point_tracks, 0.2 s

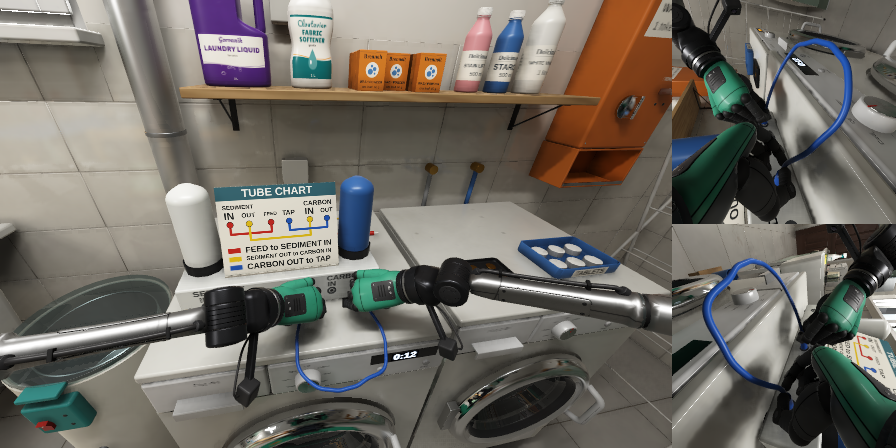R 52 165 564, -17 27 95, -98 8 -20, 0, tips 17 36 106, 19 52 106, 7 45 63, -10 43 56, -22 41 51. L -71 176 535, -16 26 95, -98 8 -19, 0, tips 18 -37 106, 19 -54 109, 7 -45 62, -10 -43 56, -22 -42 51. Base. Camera 453, 3 -86 -50
0: (376.3, 298.4, 0.450)
1: (363.0, 297.3, 0.566)
2: (354.3, 298.6, 0.562)
3: (0.017, 0.036, 0.106)
4: (0.019, 0.052, 0.106)
5: (0.007, 0.045, 0.063)
6: (-0.010, 0.043, 0.056)
7: (-0.022, 0.041, 0.051)
10: (303.5, 311.0, 0.421)
11: (296.0, 307.9, 0.533)
12: (305.6, 306.5, 0.537)
13: (0.018, -0.037, 0.106)
14: (0.019, -0.054, 0.109)
15: (0.007, -0.045, 0.062)
16: (-0.010, -0.043, 0.056)
17: (-0.022, -0.042, 0.051)
base: (0.000, 0.000, 0.000)

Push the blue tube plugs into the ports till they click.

0: (375.0, 294.7, 0.458)
1: (362.2, 294.0, 0.573)
2: (353.6, 295.2, 0.569)
3: (0.019, 0.048, 0.100)
4: (0.021, 0.042, 0.101)
7: (-0.021, 0.041, 0.051)
10: (303.5, 311.8, 0.421)
11: (296.2, 308.7, 0.534)
12: (305.8, 307.3, 0.537)
13: (0.018, -0.047, 0.100)
14: (0.021, -0.042, 0.101)
15: (0.007, -0.044, 0.063)
17: (-0.021, -0.041, 0.052)
